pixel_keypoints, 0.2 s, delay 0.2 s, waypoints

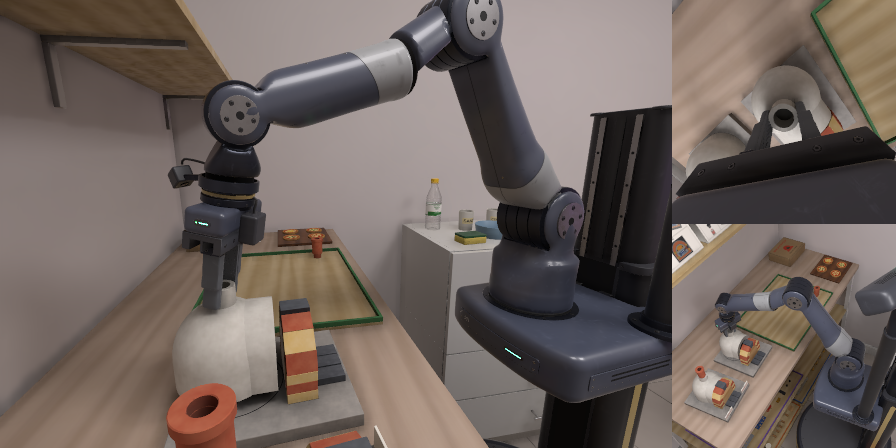R -151 89 426, -16 96 25, 16 -22 96, 35. Base. Camera 335, -1 -98 -22

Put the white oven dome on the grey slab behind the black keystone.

R397476504382618522397597488 B500500500
